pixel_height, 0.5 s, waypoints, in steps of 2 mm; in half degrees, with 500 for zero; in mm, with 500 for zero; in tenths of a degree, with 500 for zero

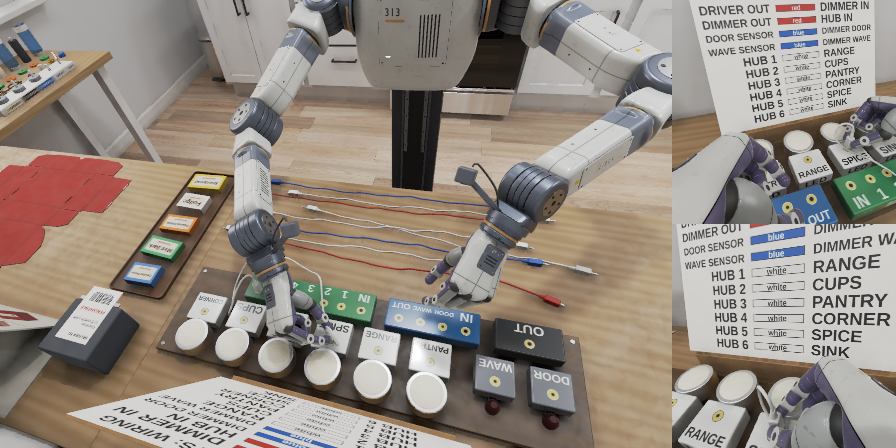R -93 620 277, 68 71 -20, -27 -1 -96, 1, tips 16 34 124, 16 56 125, 7 45 63, -10 43 56, -22 42 51. L 96 561 321, -55 82 15, 27 0 96, 13, tips 15 -27 124, 15 -67 125, 7 -43 74, -10 -40 66, -22 -39 59. Base. Camera 1485, -9 75 65, 99 12 0

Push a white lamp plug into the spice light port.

R325337424500500500499t503525490i505476489m500500500r500500499l500500500 L429289462t501500500i500500500m500500500r500500499l500500500 B500500500
